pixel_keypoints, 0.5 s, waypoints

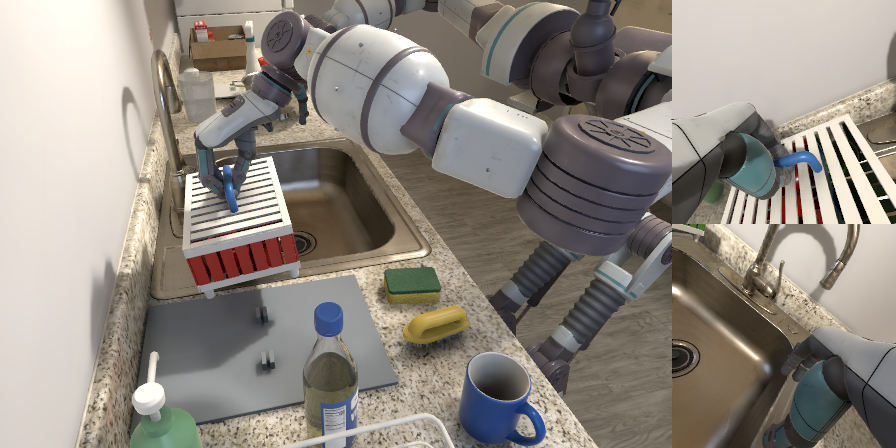R -144 -293 1326, 1 83 56, -92 23 -32, 80, tips 21 8 154, 30 108 155, 6 108 155. L -178 -64 791, -3 82 57, 90 -23 38, 0, tips 20 -55 151, 30 -66 154, 6 -62 152. Base. Camera 1496, -1 -83 -55

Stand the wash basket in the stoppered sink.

R447284500467341501431350499t500501500i500500500m500500500 L423314671432400657422402659t506471485i499522489m501507496 B500500500
